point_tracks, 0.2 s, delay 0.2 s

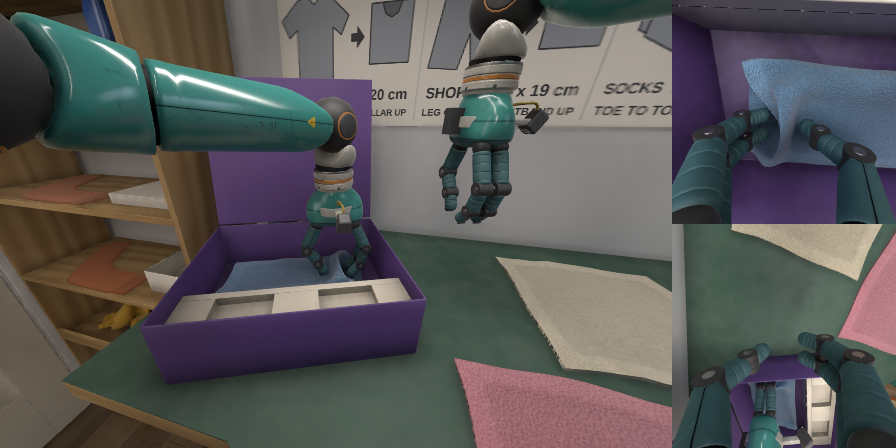R 185 -25 345, 0 91 41, 9 40 -91, 31, tips 0 -25 145, 12 23 146, -12 23 146. L 2 76 421, 3 91 41, -99 8 -10, 32, tips 0 25 146, 12 -24 147, -12 -24 146. Base. Head 0 24. Camera 271, 0 -91 -41
0: (479.9, 117.6, 0.296)
1: (450.2, 200.8, 0.368)
2: (470.0, 212.4, 0.322)
3: (0.000, -0.025, 0.145)
4: (0.012, 0.023, 0.146)
5: (-0.012, 0.023, 0.146)
10: (333.5, 202.5, 0.371)
11: (321.6, 266.5, 0.418)
12: (350.1, 263.6, 0.423)
13: (0.000, 0.025, 0.146)
14: (0.012, -0.024, 0.147)
15: (-0.012, -0.024, 0.146)
base: (0.000, 0.000, 0.000)
head: (-0.001, 0.420)

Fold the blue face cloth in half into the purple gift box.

0: (479.7, 117.6, 0.296)
1: (450.1, 200.8, 0.368)
2: (470.0, 212.3, 0.322)
5: (-0.012, 0.024, 0.146)
10: (333.6, 202.5, 0.371)
11: (325.9, 266.1, 0.419)
12: (346.1, 264.0, 0.422)
13: (0.000, 0.017, 0.146)
14: (0.012, -0.016, 0.147)
15: (-0.012, -0.016, 0.146)
